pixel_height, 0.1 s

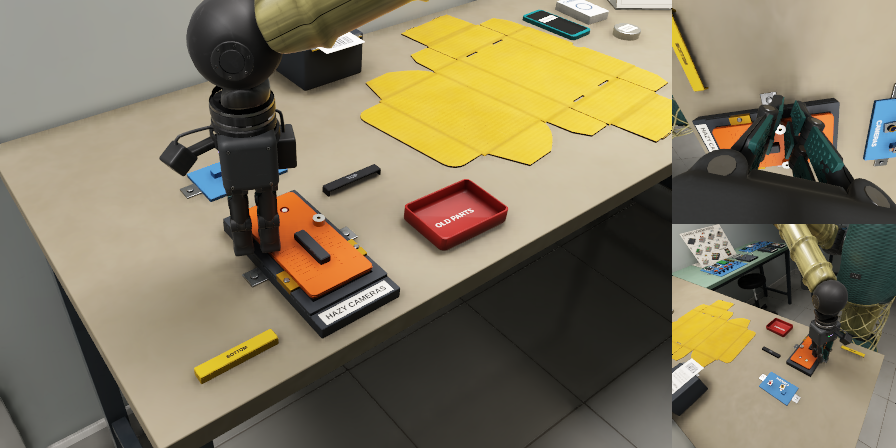R -85 489 567, 1 100 1, -19 -1 98, 13. Base. Camera 536, 1 64 77, 100 -1 0

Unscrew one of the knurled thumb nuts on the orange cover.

R256235049499448500496 B500500500
